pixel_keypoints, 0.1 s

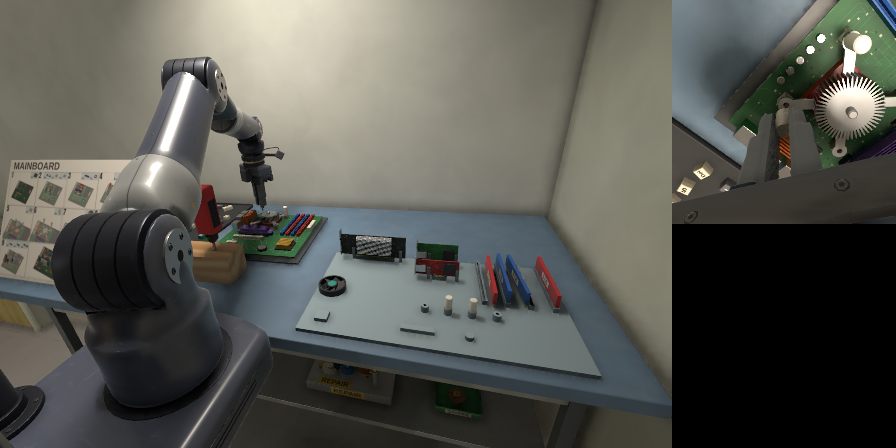R -239 -72 1026, 7 91 42, 71 25 -66, 11. Base. Camera 424, -7 -90 -42

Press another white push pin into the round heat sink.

R418410500423465496426467503 B500500500
